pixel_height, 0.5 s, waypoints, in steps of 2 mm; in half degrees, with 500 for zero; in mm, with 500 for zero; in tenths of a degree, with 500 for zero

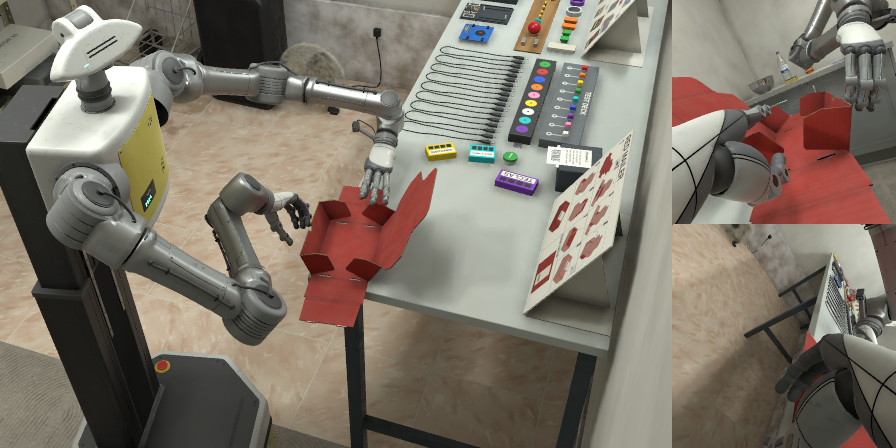R -169 1380 1512, 34 93 -14, 38 0 92, 46, tips 14 20 134, 25 82 135, 6 82 135, -11 83 132. L 18 1391 1646, -27 87 -42, 1 44 90, 70, tips 24 -76 115, 36 -156 103, 6 -167 109, -25 -160 101. Base. Camera 2240, -3 67 74, 100 4 0

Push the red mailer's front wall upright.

R299231431500500500501t500500500i500500500m500499501 L358201417500500499499t500499499i500498497m500498497r500500500 B500500500
